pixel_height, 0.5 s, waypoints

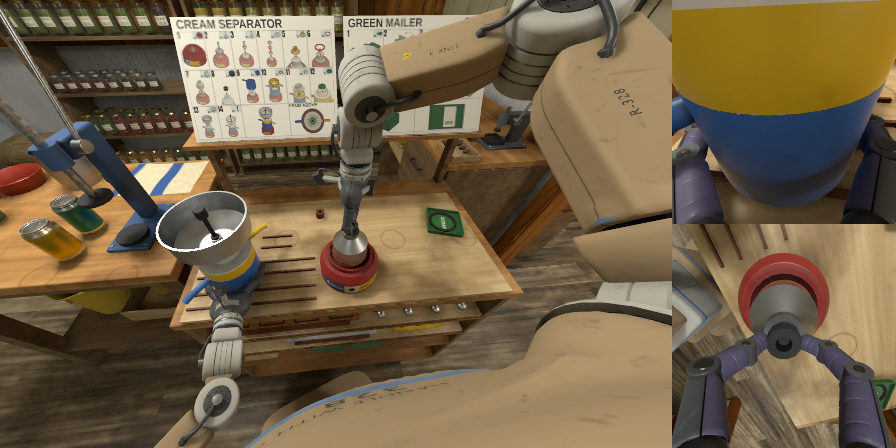R 38 398 369, 0 100 0, 29 0 96, 27, tips 0 -22 146, 0 22 146. L -281 553 329, -25 18 95, 97 0 26, 126, tips 0 73 146, 0 -72 146. Base. Head -24 47. Camera 605, 0 73 68, 100 0 0

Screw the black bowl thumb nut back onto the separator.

R350223207500633500485t500514495i500480493 L235271053500500500487t500452504i500567499 B500500500
